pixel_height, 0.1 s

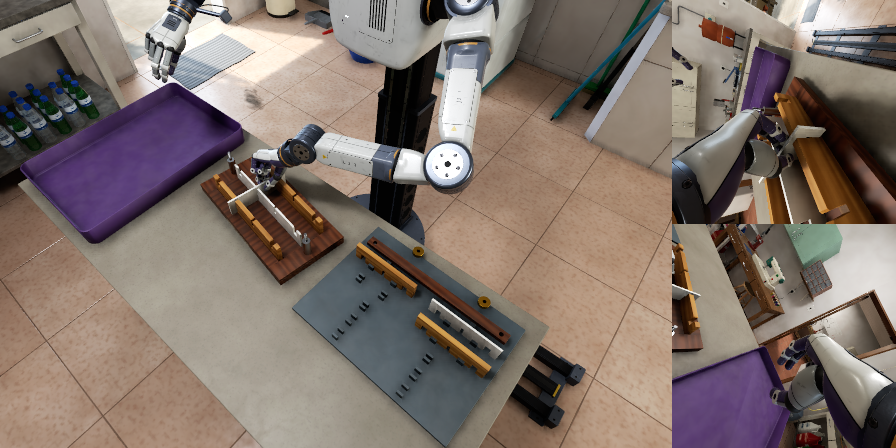R -442 619 944, -41 88 -24, -12 -31 -94, 37, tips 15 21 124, 24 72 125, 6 73 125, -10 40 66, -21 39 60. L -199 831 750, -39 88 -28, 61 2 -79, 0, tips 15 -38 124, 23 -54 125, 7 -54 125, -10 -42 56, -22 -41 52. Base. Camera 905, -1 80 60, 100 1 0

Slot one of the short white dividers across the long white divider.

R165072286500500500501t500500500i500500500m500499500r500500500l501500499 L265185068500500500499t502488496i499506498m499506497r500500500l501501501 B500500500
